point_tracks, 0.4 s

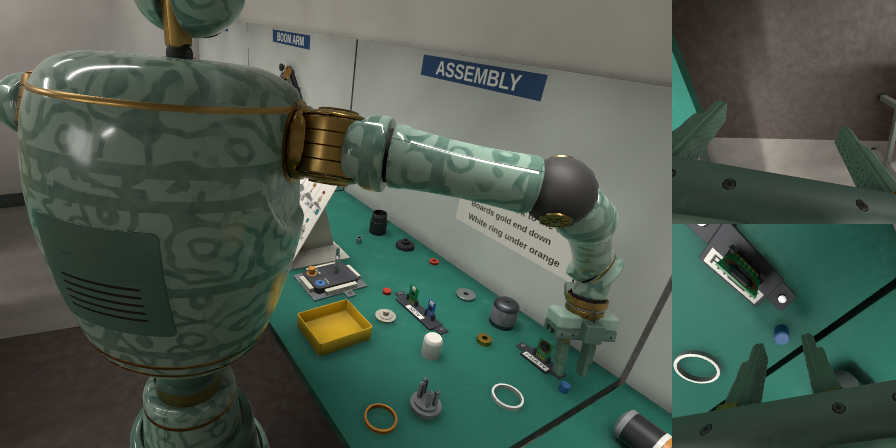R 452 279 818, -7 97 24, 100 7 3, 36. L -558 -123 1167, -8 90 44, -98 0 -19, 110. Base. Camera 623, 8 -90 -44
0: (582.7, 310.7, 0.789)
1: (555.2, 366.8, 0.817)
2: (583.4, 368.5, 0.819)
10: (126.7, 135.4, 1.114)
11: (106.9, 178.0, 1.154)
12: (157.6, 178.7, 1.179)
base: (0.000, 0.000, 0.000)

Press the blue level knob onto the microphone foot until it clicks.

0: (578.0, 325.7, 0.798)
1: (550.6, 380.6, 0.826)
2: (578.3, 382.2, 0.829)
10: (126.6, 135.4, 1.114)
11: (106.8, 178.0, 1.154)
12: (157.5, 178.8, 1.179)
